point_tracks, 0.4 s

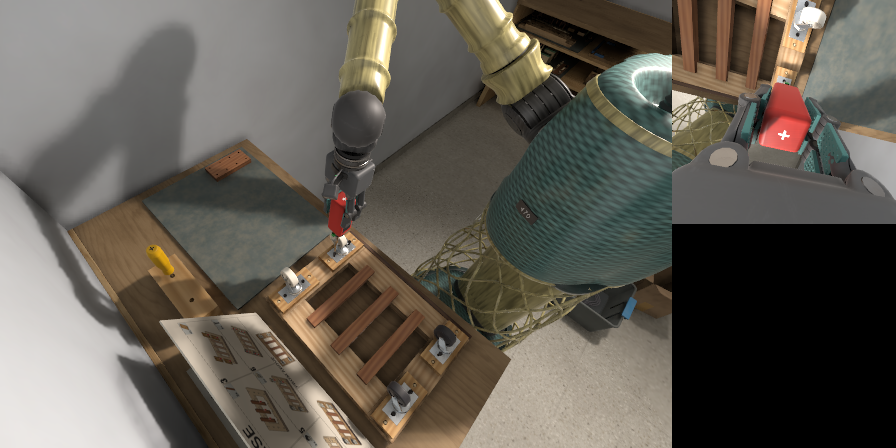R 14 -33 685, -9 58 81, -69 -62 37, 42. Base. Camera 1652, 8 -57 -81
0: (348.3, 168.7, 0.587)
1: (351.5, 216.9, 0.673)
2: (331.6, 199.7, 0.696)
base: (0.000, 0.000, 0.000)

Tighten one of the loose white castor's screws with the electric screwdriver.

0: (348.2, 169.8, 0.590)
1: (344.8, 212.0, 0.683)
2: (337.9, 206.1, 0.691)
